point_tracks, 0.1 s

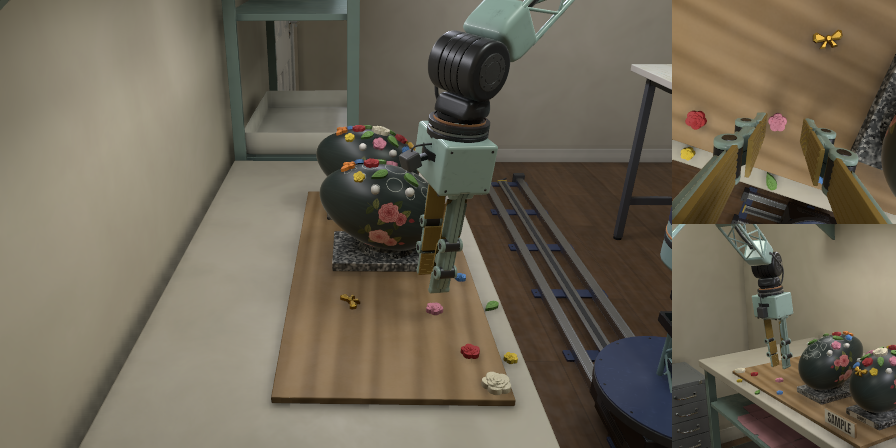R 164 77 993, -7 88 46, -22 -47 86, 45. Base. Camera 1446, -1 -90 -43
0: (444.0, 204.2, 0.938)
1: (440.4, 279.6, 0.965)
2: (426.4, 258.8, 1.021)
base: (0.000, 0.000, 0.000)

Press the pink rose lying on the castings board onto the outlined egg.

0: (436.9, 207.5, 0.946)
1: (439.9, 282.7, 0.969)
2: (424.8, 263.6, 1.027)
